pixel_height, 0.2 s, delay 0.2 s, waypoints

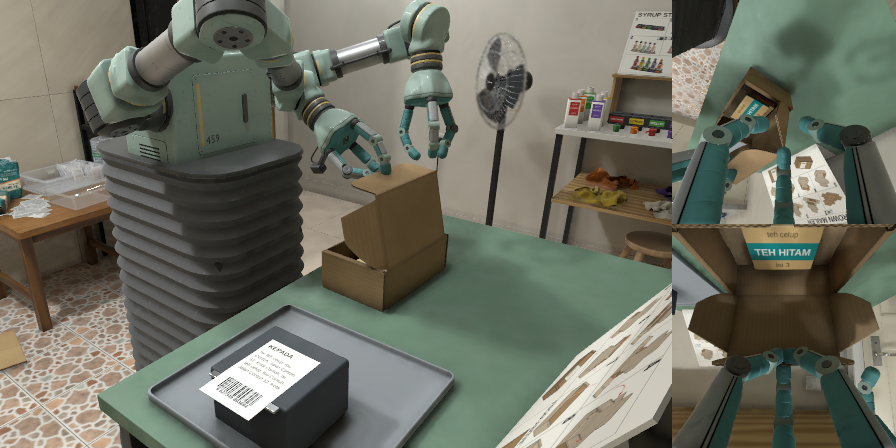R 78 260 870, 65 52 -55, 76 -43 49, 2, tips 0 -7 146, 6 2 146, -11 6 147. L 181 245 971, 6 95 -31, 87 10 47, 40, tips 0 28 147, 24 -14 147, -24 -14 146. Base. Camera 454, 0 38 93, 100 -1 0

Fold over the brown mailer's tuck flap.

R378189165498501498498t500506497i495498497m512494495 L430151209500500500501t500501501i499500500m501501500 B500501500
